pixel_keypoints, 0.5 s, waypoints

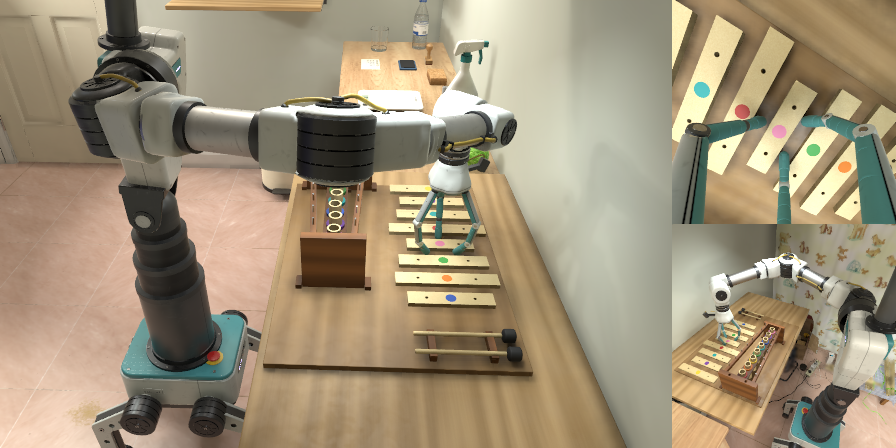R 220 44 1118, 0 82 57, -3 57 -82, 56, tips 0 -34 200, 30 17 199, -30 17 199. Base. Camera 699, 0 -82 -57

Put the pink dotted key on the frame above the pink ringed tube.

R609458501601521491604541512t500513498i486492498m514492498 B500500500
